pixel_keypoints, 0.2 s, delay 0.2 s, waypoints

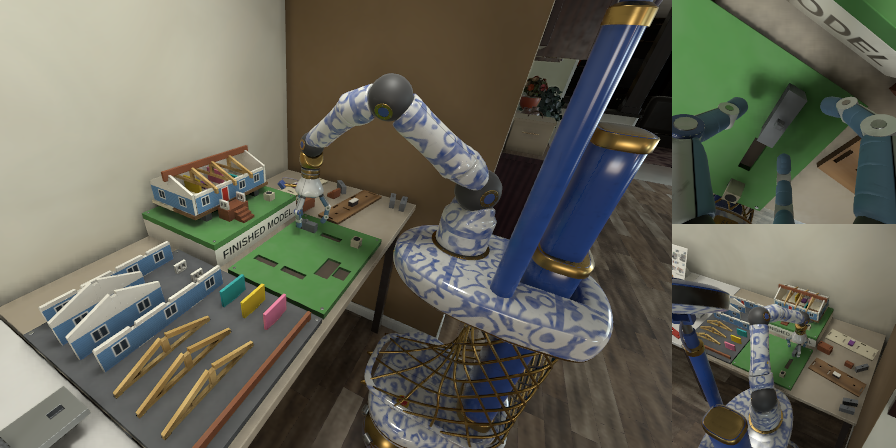R -96 -19 1030, -10 89 44, 46 -36 81, 86, tips 0 -51 147, 44 26 147, -44 25 147. Base. Camera 558, 7 -86 -51

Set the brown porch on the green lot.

R484417539480473538482459535t500500500i499500500m500500500 B500500500
